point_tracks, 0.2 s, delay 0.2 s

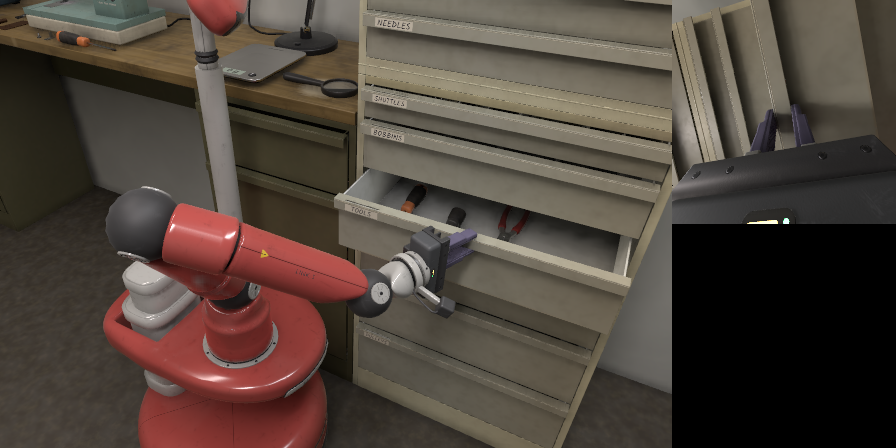R 233 33 937, 82 -34 47, 1 81 58, 22. Camera 1301, -1 -81 -59
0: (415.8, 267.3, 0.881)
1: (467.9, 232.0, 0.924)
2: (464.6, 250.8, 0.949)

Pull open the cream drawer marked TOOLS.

0: (390.8, 304.1, 0.812)
1: (448.0, 269.7, 0.861)
2: (446.6, 278.9, 0.873)
